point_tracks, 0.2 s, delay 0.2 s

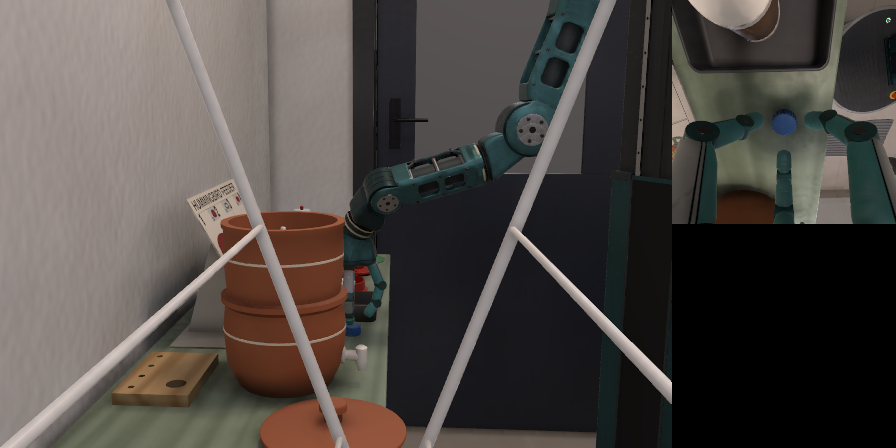R 29 163 1287, 1 98 17, 80 10 -59, 53, tips 0 -35 152, 30 17 152, -30 17 152. Base. Camera 418, -1 -99 -17
0: (350.3, 247.4, 1.266)
1: (334.8, 307.0, 1.308)
2: (366.6, 313.8, 1.265)
3: (0.000, -0.035, 0.152)
4: (0.030, 0.017, 0.152)
5: (-0.030, 0.017, 0.152)
base: (0.000, 0.000, 0.000)

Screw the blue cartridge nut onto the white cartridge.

0: (350.4, 260.9, 1.270)
1: (337.4, 320.5, 1.309)
2: (363.7, 326.5, 1.273)
3: (0.000, -0.029, 0.151)
4: (0.021, 0.012, 0.150)
5: (-0.021, 0.012, 0.150)
